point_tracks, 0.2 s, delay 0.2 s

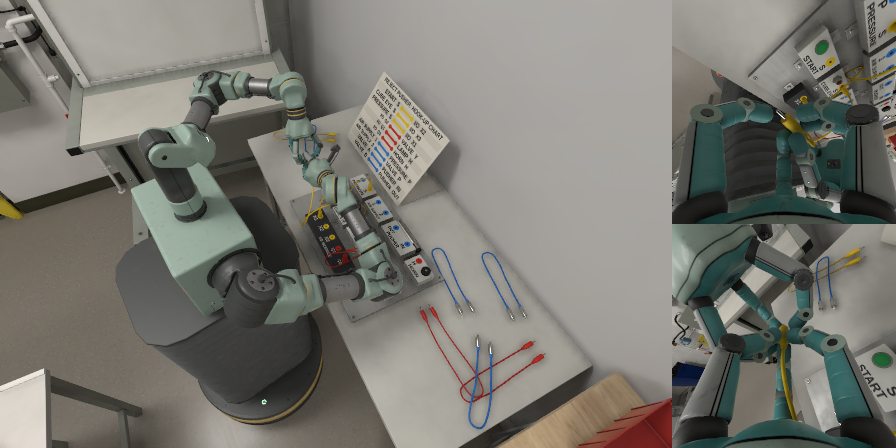R -92 -209 1204, -41 -48 77, 41 66 63, 7, tips 0 -11 145, 9 6 145, -10 6 145. L -107 -213 1226, 11 83 55, 96 -22 15, 29, tips 0 23 133, 19 -11 132, -19 -11 132. Base. Camera 1044, 0 -57 -82
0: (321.0, 173.9, 1.111)
1: (305.4, 157.2, 1.196)
2: (309.1, 163.3, 1.212)
3: (0.000, -0.011, 0.145)
4: (0.009, 0.006, 0.145)
5: (-0.010, 0.006, 0.145)
10: (297.8, 125.3, 1.161)
11: (310.6, 158.6, 1.230)
12: (296.5, 161.4, 1.223)
13: (0.000, 0.023, 0.133)
14: (0.019, -0.011, 0.132)
15: (-0.019, -0.011, 0.132)
base: (0.000, 0.000, 0.000)

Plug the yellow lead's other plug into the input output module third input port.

0: (325.8, 178.7, 1.081)
1: (309.5, 162.8, 1.168)
2: (313.4, 168.5, 1.184)
3: (0.000, 0.006, 0.136)
4: (-0.011, -0.006, 0.130)
5: (0.012, -0.007, 0.130)
10: (297.2, 122.2, 1.183)
11: (309.7, 155.0, 1.253)
12: (295.8, 157.7, 1.246)
